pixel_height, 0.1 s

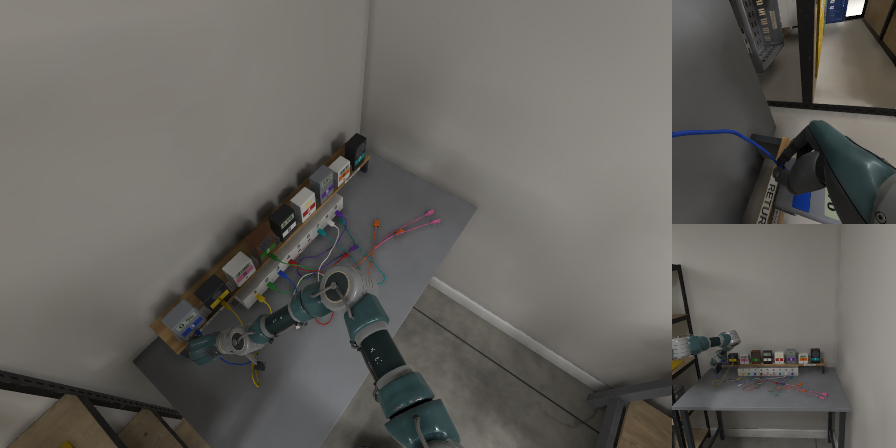R -388 1010 254, -50 68 54, -74 -1 -68, 0, tips 15 36 124, 16 53 126, 6 45 65, -10 42 58, -22 41 53. Base. Camera 1119, 0 83 55, 100 0 0

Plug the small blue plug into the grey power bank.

R202340112499494499500t501511497i501490496m500500499r500501499l500500499 B500500500
